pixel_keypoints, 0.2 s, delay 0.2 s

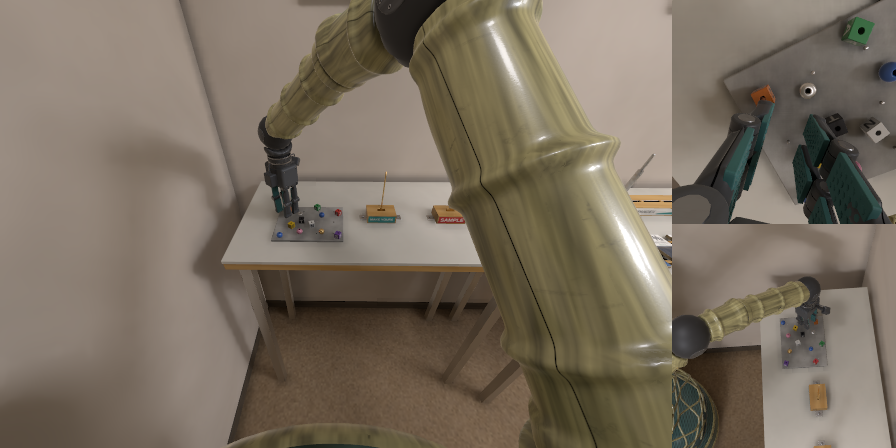R -153 -53 785, 0 79 62, 74 42 -53, 30. Camera 497, 0 -78 -62

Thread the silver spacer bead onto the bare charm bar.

R456415516
